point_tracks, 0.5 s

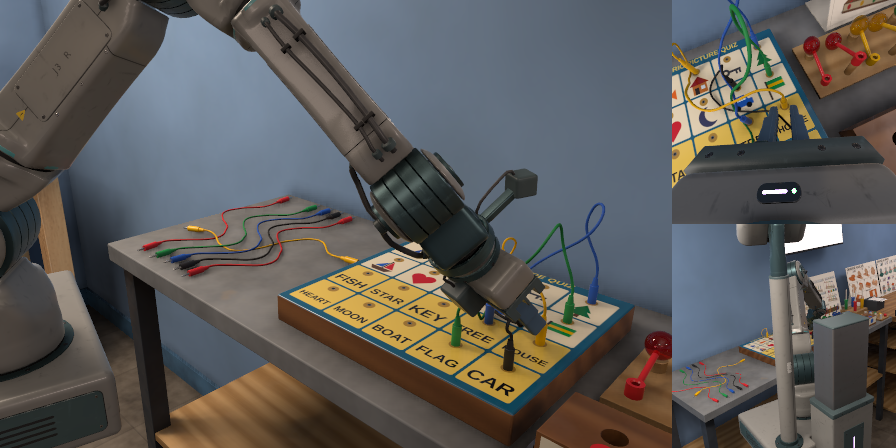R 214 105 651, 62 59 52, 41 31 -85, 16. Base. Camera 1222, 0 -94 -34
0: (471.3, 256.9, 0.589)
1: (513.5, 309.1, 0.666)
2: (535.8, 323.6, 0.635)
base: (0.000, 0.000, 0.000)

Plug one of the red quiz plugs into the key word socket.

0: (477.7, 153.1, 0.549)
1: (509.4, 233.7, 0.625)
2: (533.0, 245.4, 0.594)
